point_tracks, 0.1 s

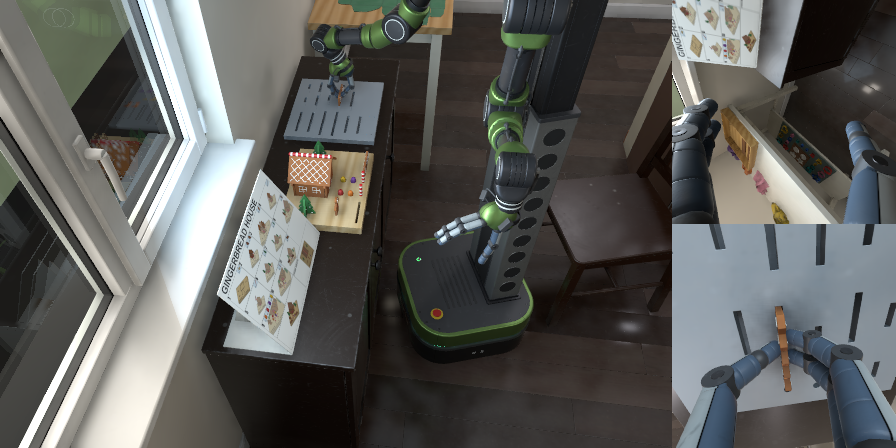R 16 -498 2149, -4 64 77, -99 -14 7, 2, tips 0 -10 144, 12 9 146, -12 9 146. L 302 57 1339, -61 66 44, 78 38 51, 126, tips 0 75 145, 12 -74 147, -12 -74 147. Base. Camera 2161, -5 -65 -76
0: (340.6, 65.1, 2.057)
1: (342.0, 92.4, 2.148)
2: (336.4, 91.6, 2.150)
3: (0.000, -0.010, 0.144)
4: (0.012, 0.009, 0.146)
5: (-0.012, 0.009, 0.146)
10: (499.9, 213.4, 1.285)
11: (482.2, 257.7, 1.376)
12: (441.4, 235.6, 1.302)
13: (0.000, 0.075, 0.145)
14: (0.012, -0.074, 0.147)
15: (-0.012, -0.074, 0.147)
base: (0.000, 0.000, 0.000)

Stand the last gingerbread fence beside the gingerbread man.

0: (340.8, 62.1, 2.044)
1: (341.5, 89.5, 2.137)
2: (336.3, 88.8, 2.138)
3: (0.000, 0.003, 0.138)
4: (0.012, -0.003, 0.141)
5: (-0.012, -0.003, 0.141)
10: (499.9, 213.4, 1.285)
11: (482.2, 257.7, 1.376)
12: (441.5, 235.6, 1.302)
